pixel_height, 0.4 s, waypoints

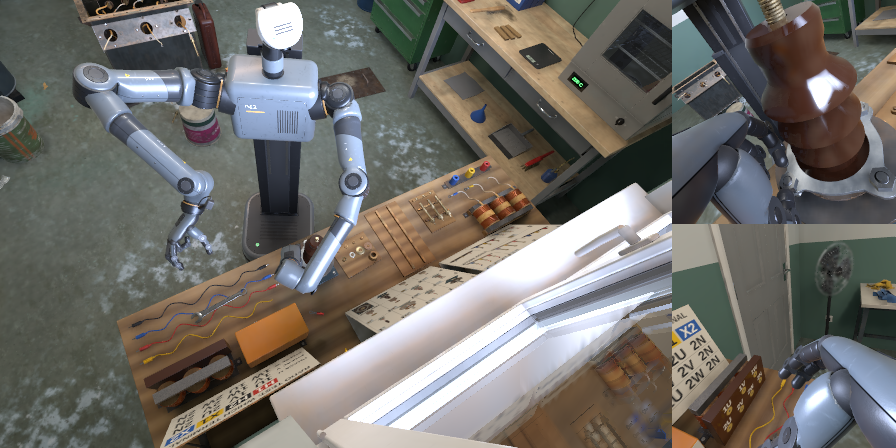R -294 1019 398, 36 77 -54, -84 0 -55, 72, tips 17 2 124, 28 91 125, 6 91 124, -13 40 66. L 14 1223 478, 18 98 3, 20 -1 -98, 12, tips 17 -27 107, 26 -66 109, 6 -44 74, -13 -40 67. Base. Camera 1344, 11 88 46, 99 -12 0

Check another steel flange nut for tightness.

R193256324500500500501t500500500i500500500m500500500r500500500 L291254137500525500500t500501500i500500500m500500499r500500500 B500500500
